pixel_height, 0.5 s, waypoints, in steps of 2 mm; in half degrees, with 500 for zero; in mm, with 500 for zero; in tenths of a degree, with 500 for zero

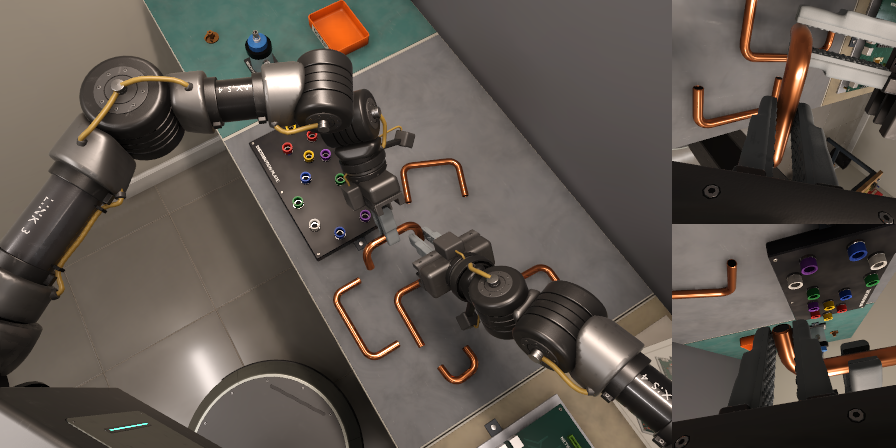R 134 743 241, -36 67 65, -87 0 -48, 15. L 76 721 241, 32 75 -58, 36 -66 -65, 13. Base. Camera 1745, -2 94 34, 100 2 0

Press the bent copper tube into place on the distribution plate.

R426242506500500500511 L387232511499501499487 B500500500
